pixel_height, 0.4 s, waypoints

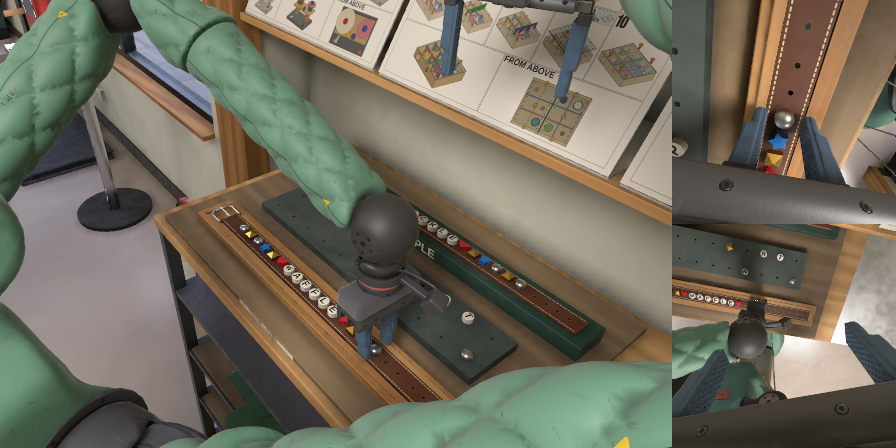R 179 223 572, 0 100 0, 88 0 -47, 110. L 64 629 560, 0 100 0, -79 0 -62, 33. Camera 683, 1 59 80, 100 -1 0

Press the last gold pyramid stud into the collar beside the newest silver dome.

R503072460500500500500 L381314076500488500500
